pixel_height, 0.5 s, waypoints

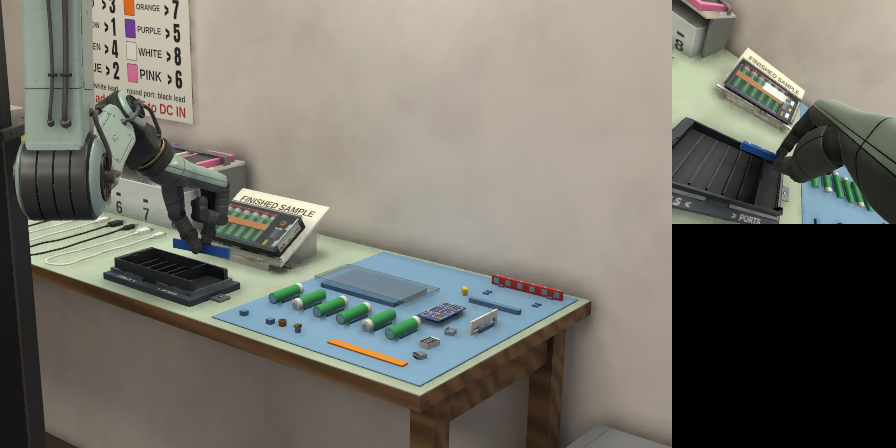R -220 517 1695, 10 99 4, 77 -10 64, 0, tips 19 48 149, 22 67 150, 8 54 76, -13 51 67. Camera 596, 0 28 96, 100 0 0

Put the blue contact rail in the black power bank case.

R150241073498499501500t502512496i502489496m500500500r500499501
